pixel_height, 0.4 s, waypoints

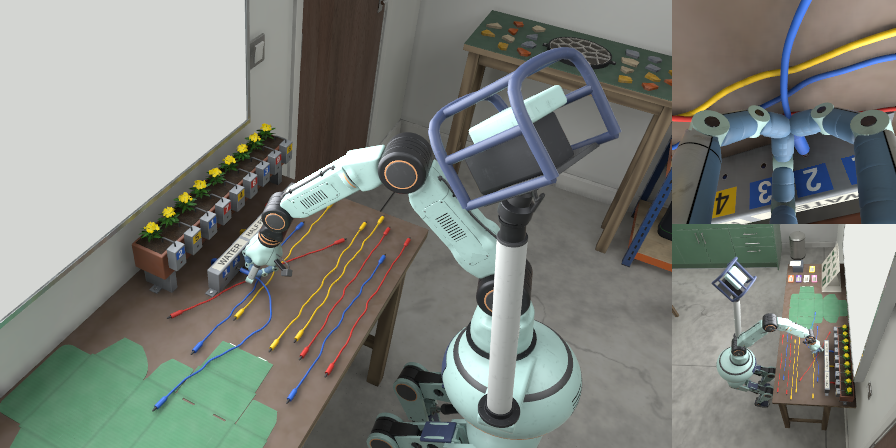R -120 1206 1163, -25 96 8, -94 -23 -25, 0, tips 0 -3 133, 8 8 134, -8 4 132. Base. Camera 1228, 5 65 75, 100 -8 0

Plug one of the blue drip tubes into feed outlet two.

R251274019501500503504t500514488i483486483m515492487 B500500500
